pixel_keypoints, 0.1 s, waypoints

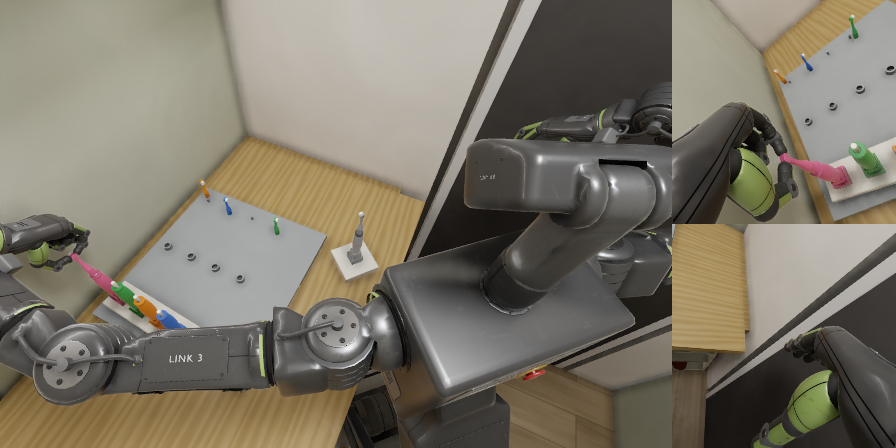R 434 -132 734, -5 58 81, -57 -68 45, 96, tips 15 -12 123, 21 106 124, 4 106 125, -13 107 122, -28 104 102. L -522 67 677, -5 59 81, -36 74 -56, 1, tips 17 -35 106, 19 -57 108, 6 -44 64, -9 -41 57, -21 -40 51. Base. Camera 848, 5 -58 -81

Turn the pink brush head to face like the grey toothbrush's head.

R731339500720433500676385500 L200496500238553502242544498t501497498i500503498m500500499r499498499l500499500
